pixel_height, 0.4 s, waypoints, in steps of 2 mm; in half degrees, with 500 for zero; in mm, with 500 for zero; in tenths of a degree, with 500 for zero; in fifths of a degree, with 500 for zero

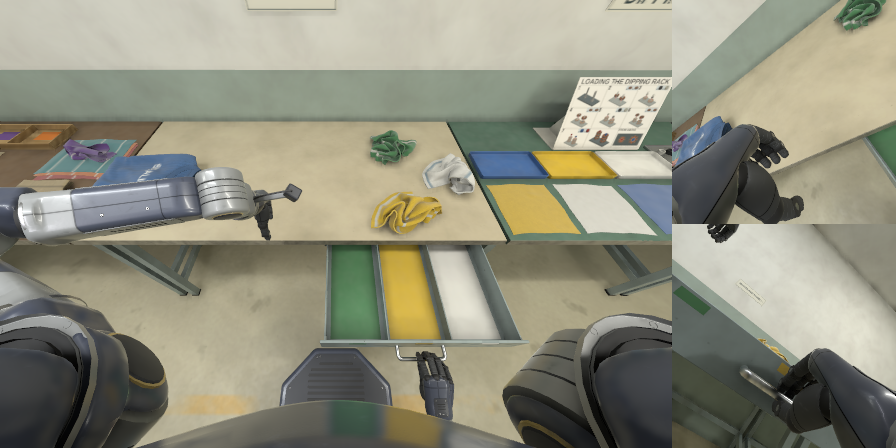R 250 772 60, 1 54 84, -2 -84 54, 2, tips 15 38 124, 21 55 125, 4 55 125, -13 57 122, -28 53 109. L -174 467 330, 1 100 -9, 18 -9 -98, 52, tips 15 -13 125, 21 -81 125, 4 -80 125, -13 -81 122, -28 -82 109. Base. Head 0 54. Camera 1489, 0 81 58, 100 0 0

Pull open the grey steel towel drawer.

R420362358500500501498t503525488i499485493m501492496r501495499l501498499 L267224511500500500499t500500500i500500500m500501501r500500500l500500500 B500500500 E501500
